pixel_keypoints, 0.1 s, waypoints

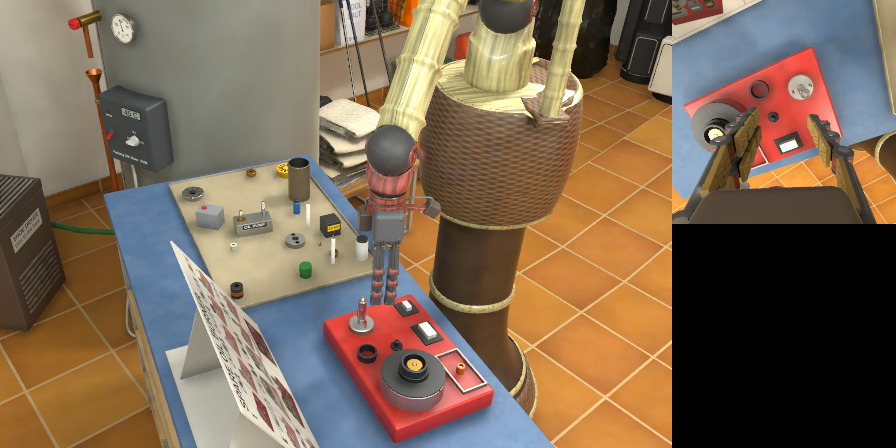R 82 109 1267, -3 83 56, -8 -56 82, 60. Base. Camera 997, 2 -82 -57

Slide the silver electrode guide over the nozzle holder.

R533487536531584537526545534 B501500500
